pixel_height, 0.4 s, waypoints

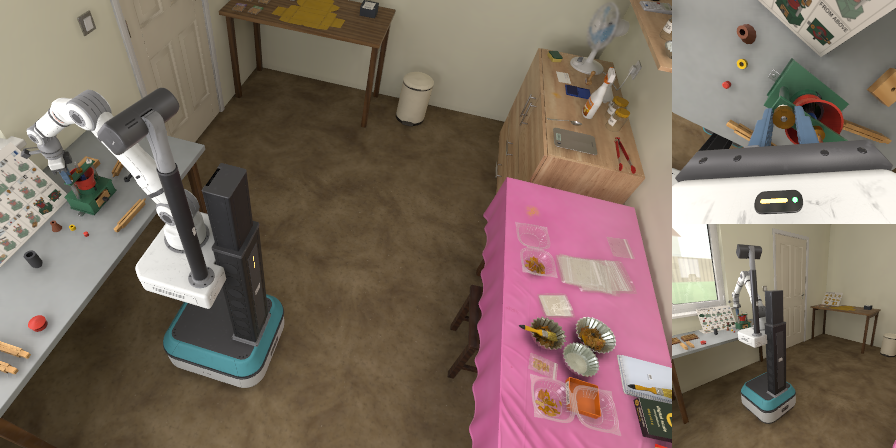R -978 1253 1221, 0 100 0, -42 0 91, 28. Base. Camera 1441, 6 77 64, 100 -7 0

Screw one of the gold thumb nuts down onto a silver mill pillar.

R067177188500502500515 B500500500
